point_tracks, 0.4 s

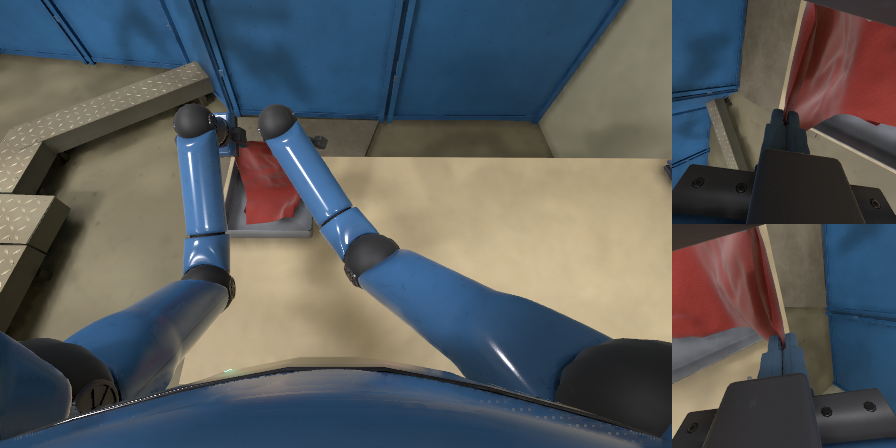R -129 -216 819, -7 -11 99, 3 -99 -11, 5. L -254 -217 819, 8 -11 99, 1 99 11, 5. Base. Head 0 60. Camera 1628, 0 -50 -87
0: (281.9, 133.4, 0.700)
1: (286.3, 146.4, 0.820)
2: (286.5, 136.6, 0.817)
10: (219.0, 133.0, 0.700)
11: (239.7, 146.0, 0.821)
12: (239.2, 136.5, 0.818)
base: (0.000, 0.000, 0.000)
head: (0.000, 1.049)

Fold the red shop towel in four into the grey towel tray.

0: (276.6, 138.5, 0.638)
1: (282.1, 147.2, 0.757)
2: (282.1, 136.3, 0.752)
10: (207.1, 137.3, 0.639)
11: (231.6, 146.4, 0.758)
12: (230.8, 135.9, 0.754)
head: (-0.002, 1.049)
